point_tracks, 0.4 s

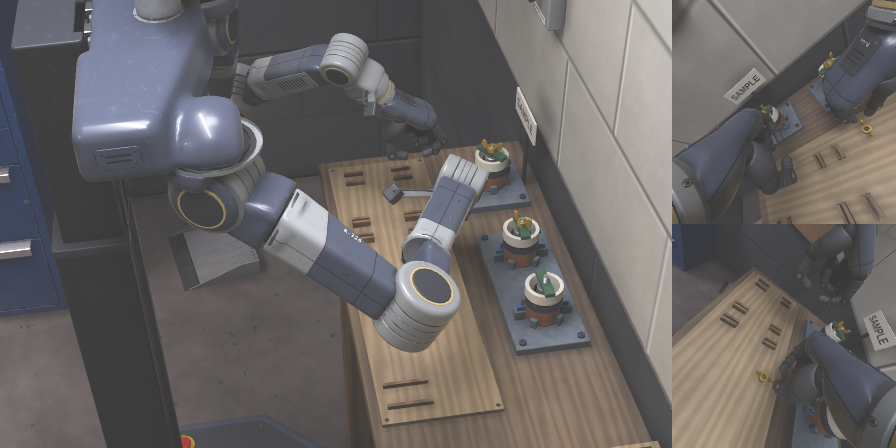R 177 22 1895, 4 76 64, -4 -64 76, 5, tips 15 32 124, 15 61 125, 6 44 75, -10 40 66, -21 39 59. L 138 -114 1953, 5 77 64, -99 14 -9, 12, tips 18 -28 106, 18 -66 108, 6 -43 74, -10 -40 66, -21 -39 59. Base. Camera 1299, -5 -76 -64
0: (441.0, 180.3, 1.818)
1: (440.6, 241.0, 1.886)
2: (439.0, 231.5, 1.905)
3: (0.015, 0.032, 0.124)
4: (0.015, 0.061, 0.125)
5: (0.006, 0.044, 0.075)
6: (-0.010, 0.040, 0.066)
7: (-0.021, 0.039, 0.059)
10: (413.6, 100.1, 1.876)
11: (404.9, 158.9, 1.951)
12: (422.8, 156.4, 1.954)
13: (0.018, -0.028, 0.106)
14: (0.018, -0.066, 0.108)
15: (0.006, -0.043, 0.074)
16: (-0.010, -0.040, 0.066)
17: (-0.021, -0.039, 0.059)
base: (0.000, 0.000, 0.000)

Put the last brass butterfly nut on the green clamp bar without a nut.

0: (441.6, 185.8, 1.824)
1: (441.0, 246.2, 1.892)
2: (439.7, 236.5, 1.911)
3: (0.015, 0.032, 0.125)
4: (0.015, 0.062, 0.126)
6: (-0.010, 0.040, 0.065)
10: (413.9, 100.3, 1.877)
11: (405.2, 159.1, 1.952)
12: (423.0, 156.7, 1.955)
14: (0.017, -0.066, 0.108)
